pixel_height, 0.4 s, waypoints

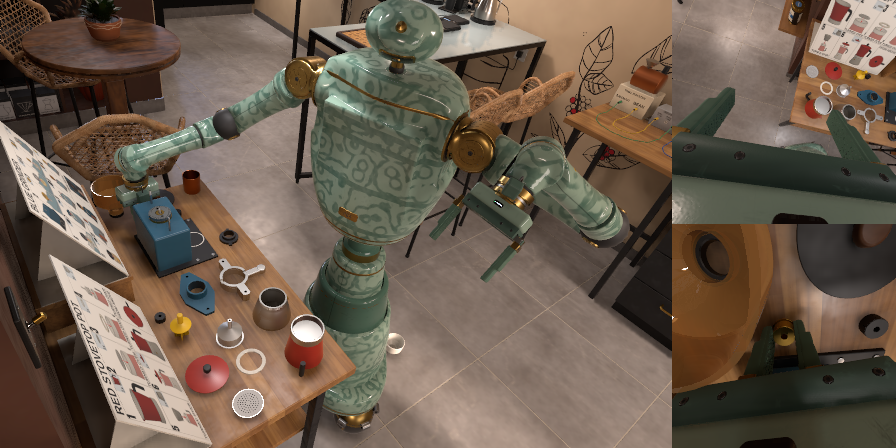R -467 977 1119, 0 100 1, 72 0 69, 24. L 301 541 610, -53 75 -40, -64 -4 77, 110. Base. Camera 1005, 9 63 77, 99 -14 0

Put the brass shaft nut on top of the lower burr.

R131203086500464500490 L460253464500500500500 B500500500
